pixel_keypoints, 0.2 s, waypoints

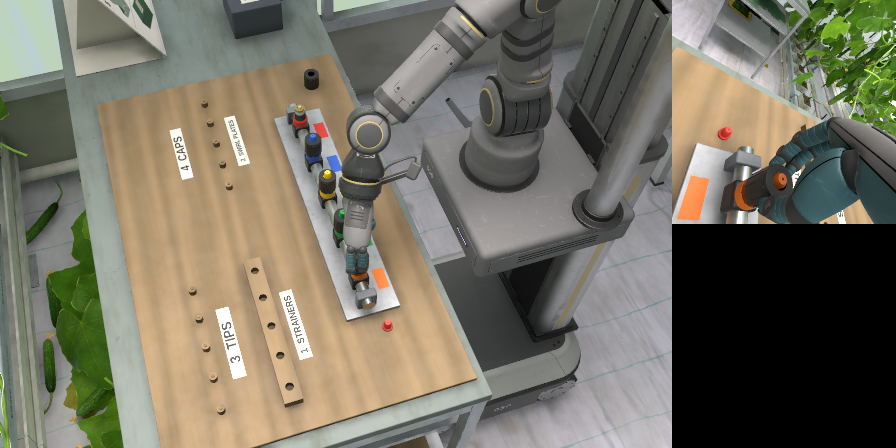R 38 53 1212, 1 55 83, -22 81 -54, 22, tips 10 22 104, 20 57 105, 6 57 106. Base. Camera 1135, 0 -57 -82

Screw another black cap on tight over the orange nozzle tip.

R525484500527540496518557503t505515496i499492498m499491497 B500500500
